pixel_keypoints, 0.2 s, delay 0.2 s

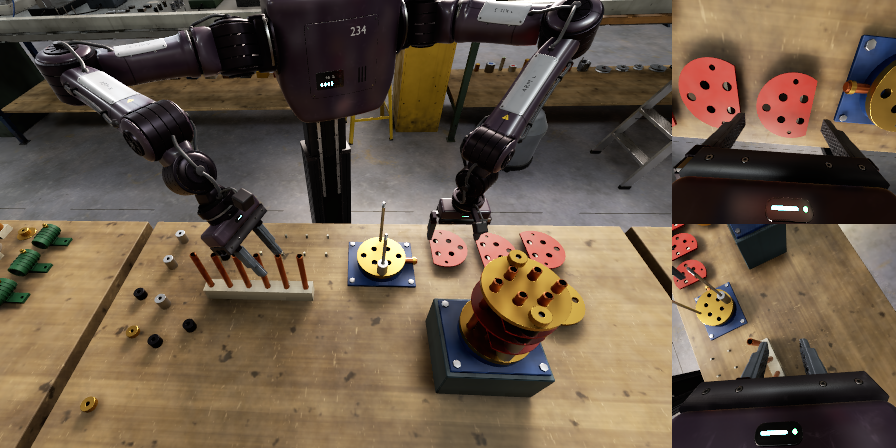R -132 68 619, 49 72 49, -41 69 -59, 44. L 310 29 850, 5 61 79, -100 -1 7, 110. Base. Camera 736, -4 -67 -75

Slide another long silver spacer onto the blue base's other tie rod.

R330497490388544495368584493 L627470500 B500500500
